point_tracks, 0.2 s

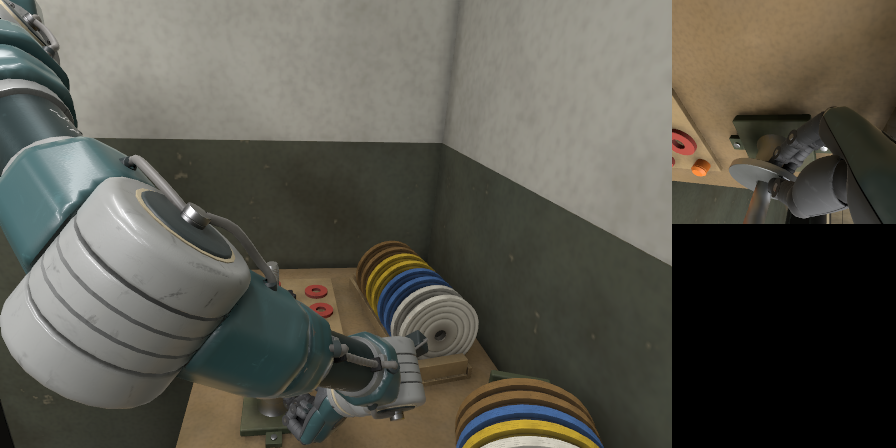R -68 242 644, -74 -12 66, 7 96 26, 3, tips 15 38 124, 24 55 126, 7 56 125, -10 43 56, -22 42 51. Base. Camera 527, 4 -93 -36
0: (351.1, 418.0, 0.565)
1: (288.8, 377.8, 0.641)
2: (290.3, 390.9, 0.647)
3: (0.015, 0.038, 0.124)
4: (0.024, 0.055, 0.126)
5: (0.007, 0.056, 0.125)
6: (-0.010, 0.043, 0.056)
7: (-0.022, 0.042, 0.051)
base: (0.000, 0.000, 0.000)

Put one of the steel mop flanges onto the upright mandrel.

0: (351.4, 414.7, 0.563)
1: (288.9, 376.1, 0.640)
2: (290.7, 389.9, 0.645)
3: (0.015, 0.037, 0.124)
4: (0.024, 0.056, 0.126)
5: (0.007, 0.057, 0.125)
6: (-0.010, 0.043, 0.055)
7: (-0.021, 0.042, 0.051)
